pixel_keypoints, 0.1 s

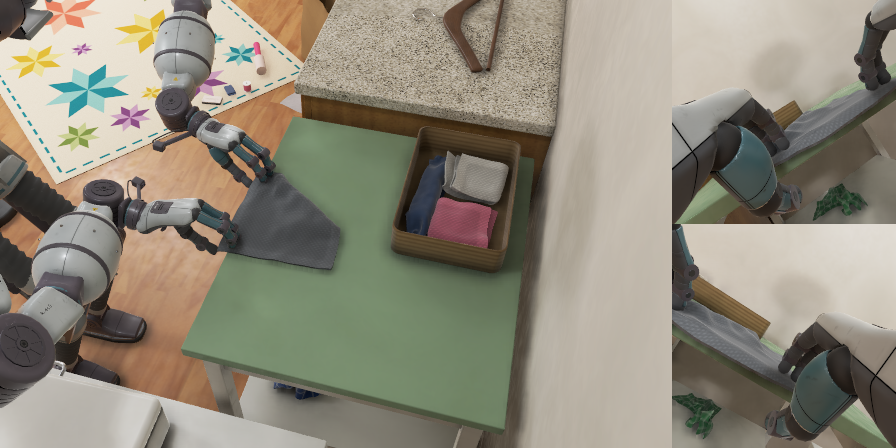R -244 38 1395, 67 59 45, 71 -32 -63, 54, tips 22 20 154, 30 95 155, 6 93 155. L -188 -108 1521, 58 75 32, -62 16 76, 52, tips 21 -22 153, 29 -94 154, 6 -95 154. Camera 1079, -1 -65 -76

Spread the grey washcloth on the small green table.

R341476501378532497396517501t500504500i500494500m500495500 L386369501412435497427425501t500496500i500504500m500504500
